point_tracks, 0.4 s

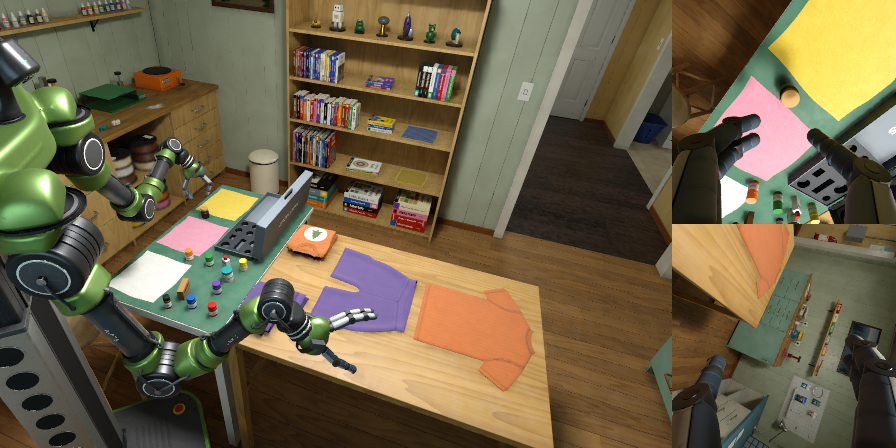R 57 279 944, 92 21 33, 29 -94 -19, 126, tips 0 -75 146, 12 74 147, -12 74 147. L -607 -131 1761, 1 84 54, 96 -17 24, 51, tips 0 34 145, 12 -34 147, -12 -34 147. Base. Camera 1895, 6 -81 -58
0: (311.5, 334.5, 0.904)
1: (349.9, 367.3, 0.958)
2: (368.3, 312.9, 0.930)
3: (0.000, -0.075, 0.146)
4: (0.012, 0.074, 0.147)
5: (-0.012, 0.074, 0.147)
10: (192.3, 168.4, 1.696)
11: (206.0, 192.1, 1.770)
12: (189.4, 194.5, 1.753)
13: (0.000, 0.034, 0.145)
14: (0.012, -0.034, 0.147)
15: (-0.012, -0.034, 0.147)
base: (0.000, 0.000, 0.000)

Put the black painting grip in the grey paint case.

0: (311.5, 334.5, 0.904)
1: (349.9, 367.3, 0.958)
2: (368.3, 313.0, 0.930)
10: (195.3, 171.4, 1.713)
11: (208.0, 195.4, 1.784)
12: (191.5, 195.8, 1.777)
13: (0.000, 0.035, 0.145)
